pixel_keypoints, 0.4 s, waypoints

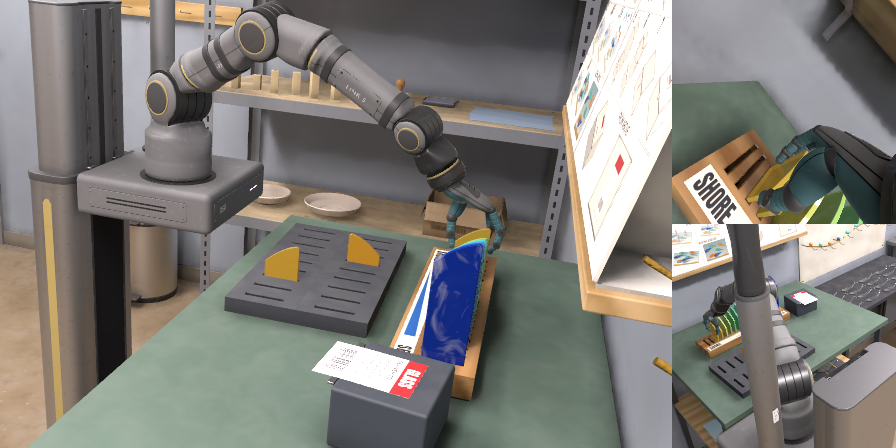R 228 32 1209, -6 94 33, 99 10 -11, 42, tips 13 11 105, 17 57 104, 3 73 106. Base. Camera 498, 8 -94 -34

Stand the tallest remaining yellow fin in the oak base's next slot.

R640434503617533502645538503t499515498i500500500m501485497 B500500500
